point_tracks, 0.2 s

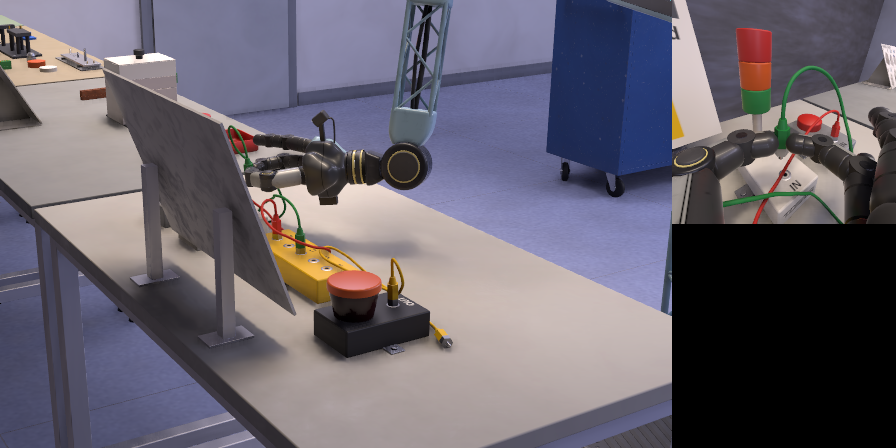R -151 -92 1885, -98 3 20, 18 -33 93, 7, tips 0 -18 158, 30 101 173, 0 12 160, -30 101 173. Camera 647, 0 -95 -33
0: (315.7, 167.7, 1.861)
1: (246.8, 172.6, 1.872)
2: (250.6, 168.2, 1.897)
3: (0.000, -0.018, 0.158)
4: (0.030, 0.101, 0.173)
5: (0.000, 0.012, 0.160)
6: (-0.030, 0.101, 0.173)

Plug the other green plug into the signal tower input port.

0: (302.5, 182.9, 1.884)
1: (234.5, 184.4, 1.893)
2: (237.1, 181.1, 1.912)
3: (0.000, -0.001, 0.148)
4: (0.030, 0.099, 0.174)
5: (0.000, -0.014, 0.142)
6: (-0.030, 0.099, 0.174)
